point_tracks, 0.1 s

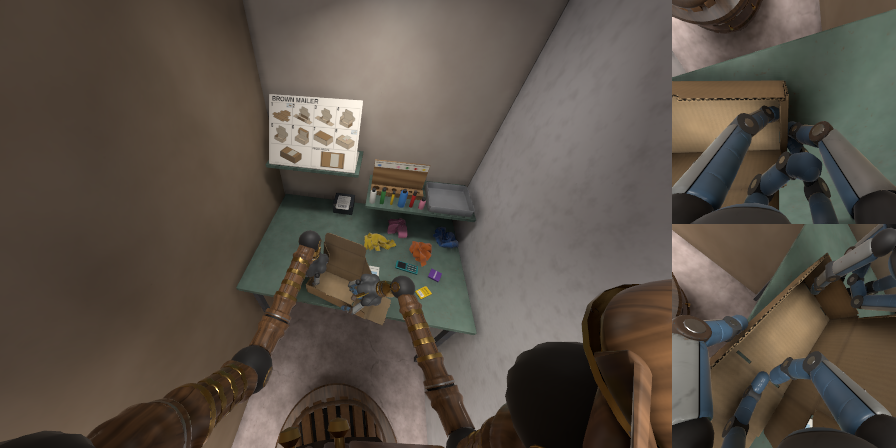R 66 294 986, -58 27 77, 38 -75 54, 136, tips 0 -79 178, -13 0 156, 0 77 178, -45 -1 177. L -97 235 1045, -1 61 79, -94 26 -21, 0, tips 0 15 181, 32 13 187, -1 27 108, -13 3 180. Base. Head -8 47. Camera 973, 0 -67 -74
0: (368.9, 288.7, 0.894)
1: (343.6, 306.6, 0.944)
2: (355.9, 274.3, 1.029)
3: (0.000, -0.079, 0.178)
4: (-0.013, 0.000, 0.156)
5: (0.000, 0.077, 0.178)
6: (-0.045, -0.001, 0.177)
10: (312.3, 261.3, 0.950)
11: (312.1, 274.1, 1.043)
12: (316.2, 272.8, 1.047)
13: (0.000, 0.015, 0.181)
14: (0.032, 0.013, 0.187)
15: (-0.001, 0.027, 0.108)
16: (-0.013, 0.003, 0.180)
base: (0.000, 0.000, 0.000)
head: (-0.145, 0.828)

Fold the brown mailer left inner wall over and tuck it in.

0: (368.8, 289.7, 0.899)
1: (343.9, 305.7, 0.952)
2: (354.9, 276.5, 1.029)
3: (0.000, -0.074, 0.178)
5: (0.001, 0.065, 0.178)
6: (-0.062, -0.002, 0.180)
10: (313.3, 262.4, 0.953)
11: (312.1, 274.7, 1.046)
12: (316.3, 273.5, 1.051)
13: (0.000, 0.011, 0.179)
14: (0.028, 0.016, 0.185)
15: (0.000, 0.028, 0.109)
16: (-0.011, 0.002, 0.178)
